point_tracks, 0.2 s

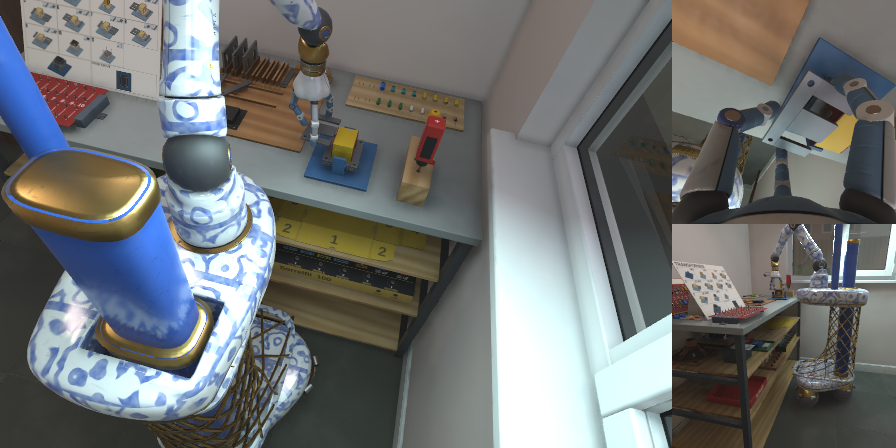R -69 -265 1055, -10 62 78, 95 29 -11, 87, tips 0 -14 147, 61 32 149, -64 32 148. Base. Camera 1628, 10 -62 -78
0: (311.0, 80.4, 0.962)
1: (289.4, 116.3, 1.061)
2: (328.0, 127.0, 1.049)
3: (0.000, -0.014, 0.147)
4: (0.061, 0.032, 0.149)
5: (-0.064, 0.032, 0.148)
base: (0.000, 0.000, 0.000)

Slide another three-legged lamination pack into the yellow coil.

0: (308.7, 89.4, 0.982)
1: (290.0, 124.6, 1.080)
2: (322.9, 133.6, 1.070)
4: (0.044, 0.030, 0.151)
5: (-0.049, 0.030, 0.150)
